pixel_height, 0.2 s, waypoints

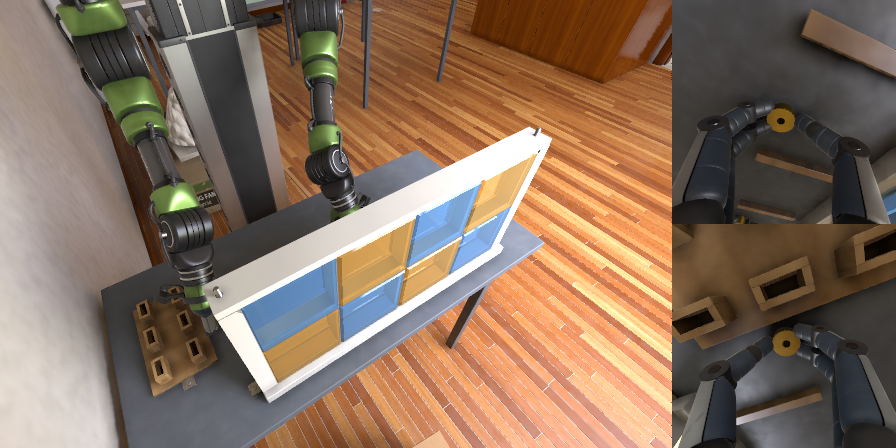R -296 688 350, -11 99 2, -30 -5 95, 20, tips 0 -19 145, 12 18 147, -12 18 146. L -1 689 544, -8 100 1, 73 7 -68, 19, tips 0 18 143, 12 -19 146, -12 -18 146. Base. Camera 706, -2 74 67, 100 3 0

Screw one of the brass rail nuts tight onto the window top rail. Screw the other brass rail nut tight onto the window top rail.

R212317018500500500485t500525488i500479491m500480492 L343246017500500500485t500476488i500522491m500520492 B500500500
